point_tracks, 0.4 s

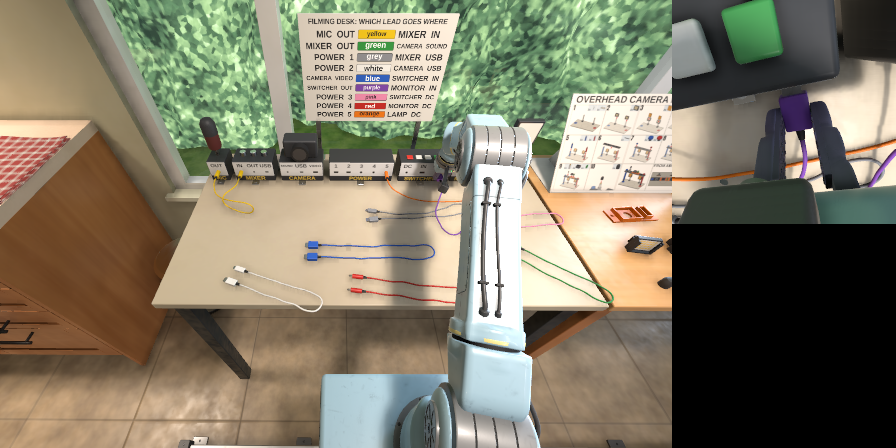R 331 -155 958, 1 37 93, 100 1 -1, 20. Base. Head 0 49. Camera 1468, 0 -66 -75
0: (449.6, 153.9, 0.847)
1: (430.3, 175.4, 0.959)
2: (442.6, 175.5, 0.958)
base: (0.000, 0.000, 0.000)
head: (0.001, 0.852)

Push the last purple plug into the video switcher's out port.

0: (448.7, 152.1, 0.853)
1: (432.8, 173.7, 0.964)
2: (438.9, 173.7, 0.964)
head: (-0.001, 0.851)
